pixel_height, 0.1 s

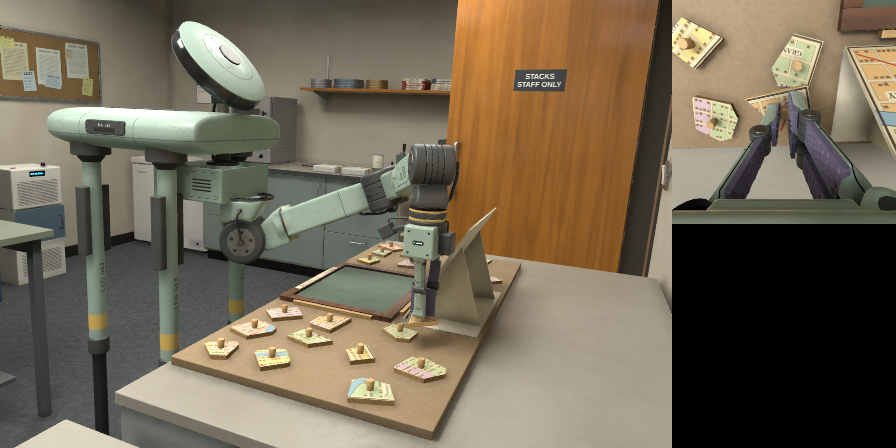R 163 318 893, 1 100 0, 46 0 89, 8. Base. Camera 403, 1 20 98, 100 -4 0

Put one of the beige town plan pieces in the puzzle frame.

R395295088501470501492
